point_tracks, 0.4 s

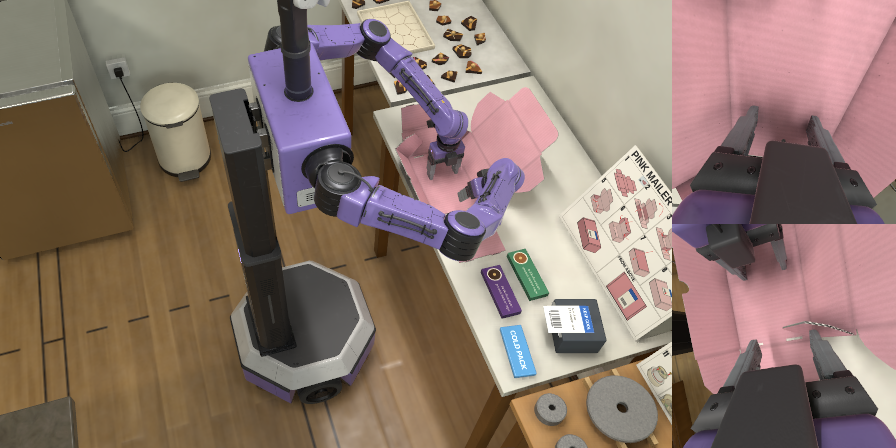R 397 -86 1958, -20 17 97, 96 -19 23, 70. L 327 -161 2089, 1 58 81, -96 24 -16, 71. Base. Camera 1626, -1 -58 -82
0: (490.7, 183.2, 1.842)
1: (459.0, 195.7, 1.948)
2: (487.5, 190.1, 1.968)
10: (446.6, 143.9, 1.991)
11: (427.9, 173.7, 2.082)
12: (455.4, 166.9, 2.096)
base: (0.000, 0.000, 0.000)

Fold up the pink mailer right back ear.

0: (499.9, 203.4, 1.813)
1: (476.2, 211.8, 1.927)
2: (492.8, 208.6, 1.934)
10: (446.1, 146.4, 2.002)
11: (427.2, 176.0, 2.091)
12: (454.7, 169.3, 2.107)
